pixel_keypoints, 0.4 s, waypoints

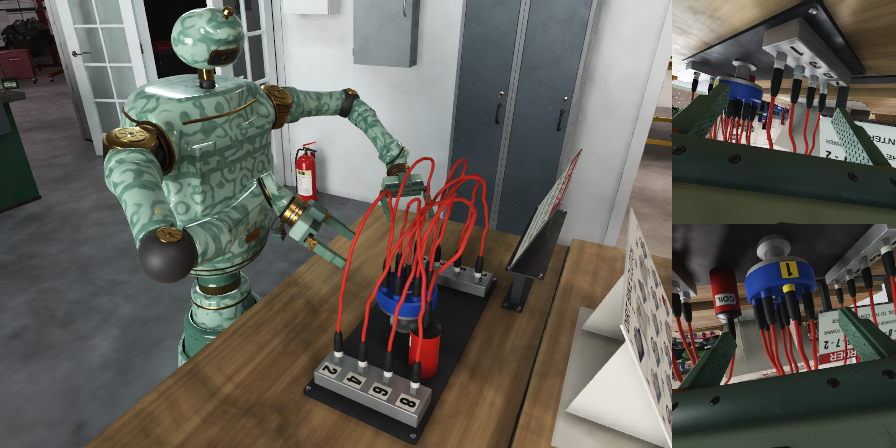R 20 51 1027, 81 57 12, 18 -44 88, 110. L 205 -24 1293, 16 87 -47, 98 -10 15, 110. Base. Camera 709, -2 -89 -46

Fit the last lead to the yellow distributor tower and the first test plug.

R459485498499554497508511498 L563428505595478505550485506 B500500500
